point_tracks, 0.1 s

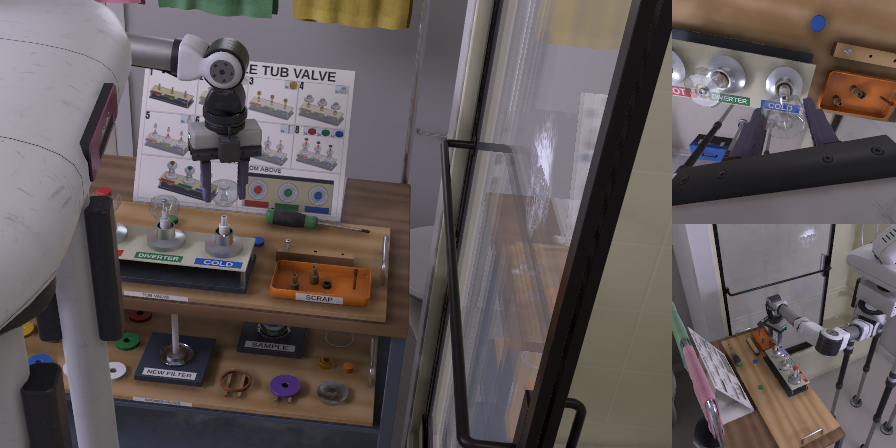R -185 -53 1378, -8 85 51, 95 -9 30, 46. Base. Camera 1700, 7 -85 -52
0: (224.0, 125.0, 1.317)
1: (203.3, 192.9, 1.368)
2: (242.9, 189.6, 1.388)
base: (0.000, 0.000, 0.000)

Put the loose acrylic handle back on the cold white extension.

0: (224.3, 125.3, 1.318)
1: (205.1, 193.0, 1.370)
2: (241.8, 190.0, 1.389)
